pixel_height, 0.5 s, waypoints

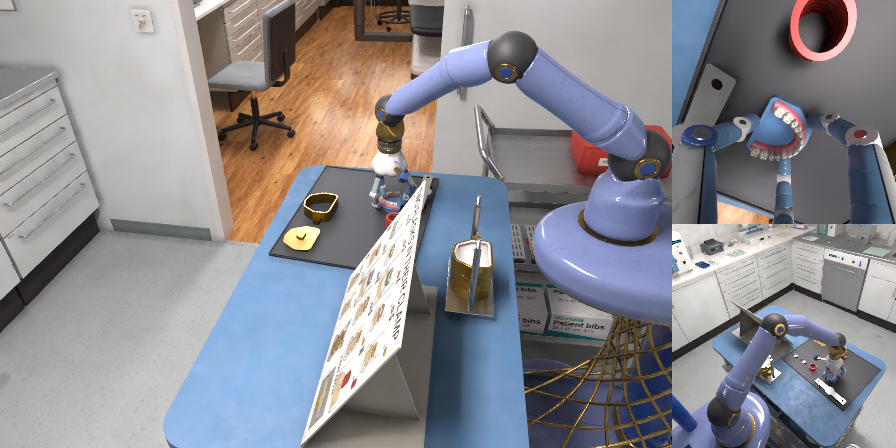R 109 756 1189, 0 100 1, -98 0 21, 59, tips 0 -39 146, 33 18 146, -31 17 146. Base. Camera 779, -2 57 82, 100 4 0

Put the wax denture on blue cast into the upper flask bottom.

R388190048500500500484t500516496i480489493m519489493
